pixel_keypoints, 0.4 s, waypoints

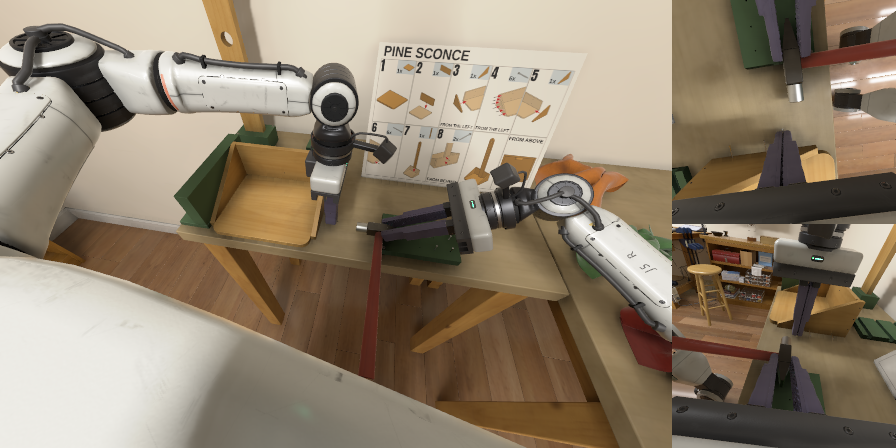R 108 11 462, -85 19 49, 17 -78 61, 20. L -10 -15 508, -3 61 80, -19 78 -60, 1. Base. Head 20 52. Camera 414, 0 -61 -79

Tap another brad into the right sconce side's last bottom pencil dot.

R613487501549511513549500487 L494431492493496497494488490 B500500500 E499500
